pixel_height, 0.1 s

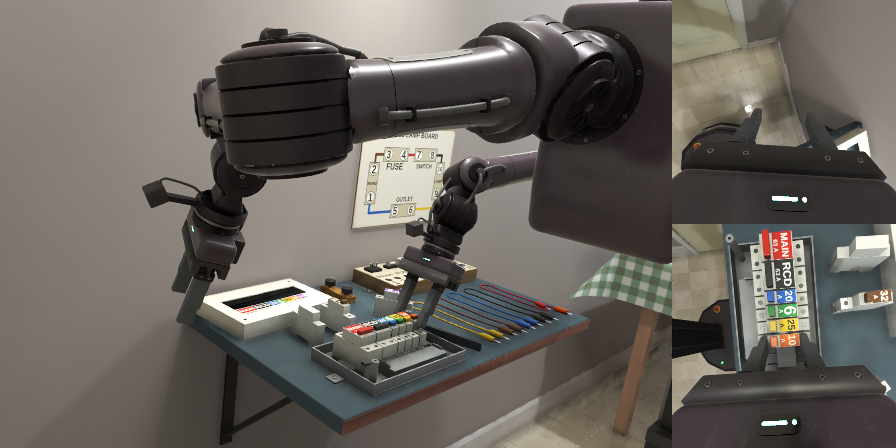R 183 386 1011, -31 91 -28, -68 0 74, 43. L -175 300 757, -31 94 13, -35 -24 91, 63. Base. Camera 458, 3 22 97, 99 -12 0

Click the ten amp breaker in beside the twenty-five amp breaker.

R408322059501500498487 L183298157500500500500 B500500500
